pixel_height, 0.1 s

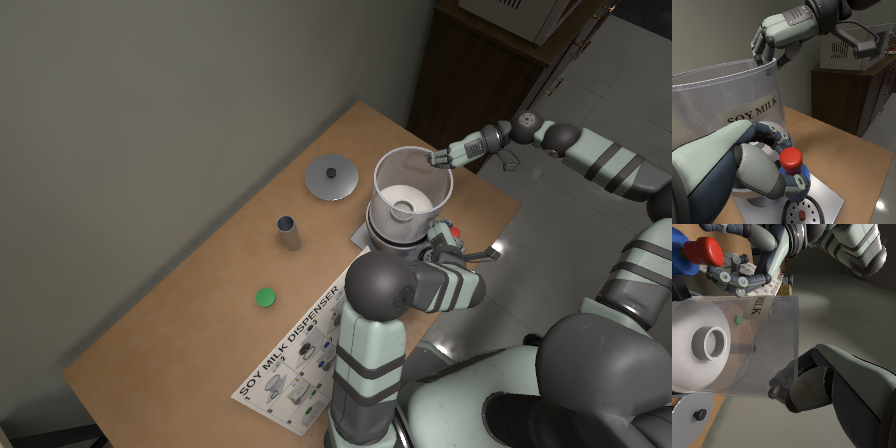R 219 706 476, -60 72 33, -71 -30 -64, 0, tips 11 31 104, 17 39 104, 2 44 105, -11 50 102. L 267 788 319, 56 77 31, 48 1 -88, 38, tips 13 -14 105, 20 -64 105, 5 -66 105, -8 -34 55. Base. Camera 1030, -2 91 41, 100 3 0

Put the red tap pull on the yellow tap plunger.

R433161323500500500500t510539475i498478486m502489493r501493497 L452231251500500500503t500500500i500500500m500494500r500500500 B500500500
